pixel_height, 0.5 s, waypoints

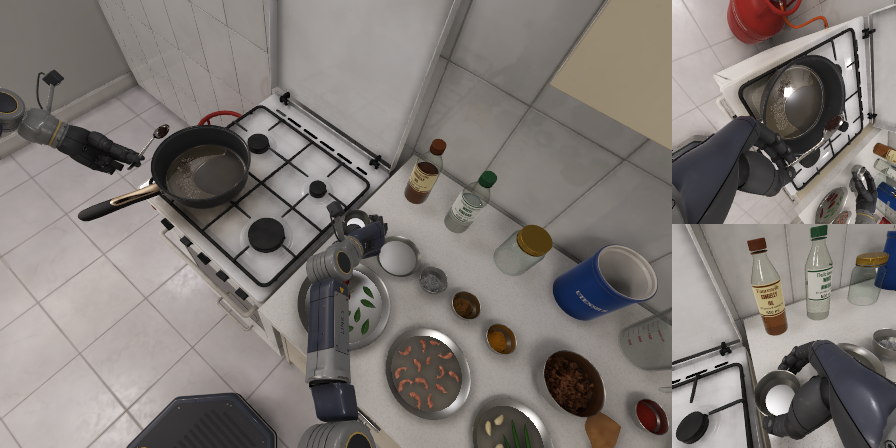R 116 773 443, -15 71 69, 98 0 20, 56, tips 15 8 125, 24 79 125, 6 78 125, -10 42 56, -22 41 51. L -400 677 531, 94 15 -30, 0 -90 -43, 0, tips 15 -39 124, 23 -53 125, 7 -51 125, -10 -43 56, -22 -42 51. Camera 815, 7 87 49, 100 -8 0

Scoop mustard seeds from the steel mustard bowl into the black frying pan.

R357225026500500500485t501525497i499487498m499487497r500499500l501499500 L125151136501496500500t500491497i499505498m499505497r500500500l501500500
